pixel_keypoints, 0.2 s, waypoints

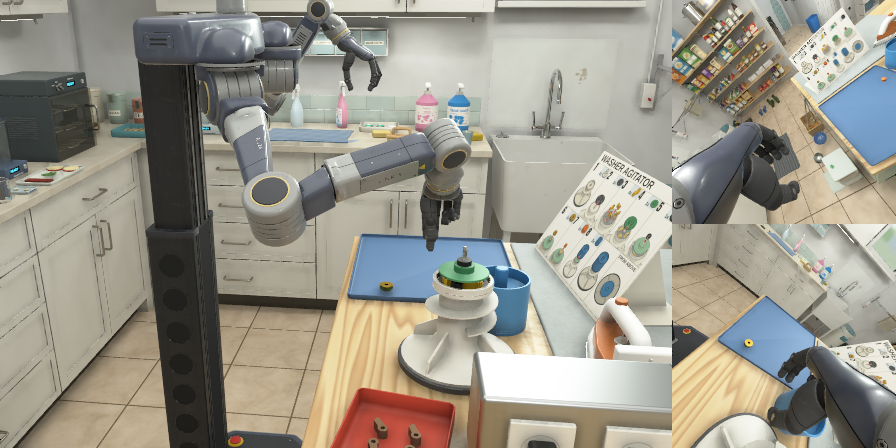R 183 27 1204, 0 94 33, 14 -33 93, 44, tips 15 17 124, 23 75 125, 6 76 125, -10 41 66, -21 39 60. L 69 -388 1755, 0 94 34, -99 -3 10, 40, tips 15 -19 124, 21 -74 125, 4 -75 125, -12 -75 122, -27 -77 109. Base. Camera 635, 0 -94 -34

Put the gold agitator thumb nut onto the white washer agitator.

R583447549583540551577524545t500501500i500498500m500498500r500500500l500500500 L524227500512293500535293500t500500500i500501500m500499500r500500500l500500500 B500500500
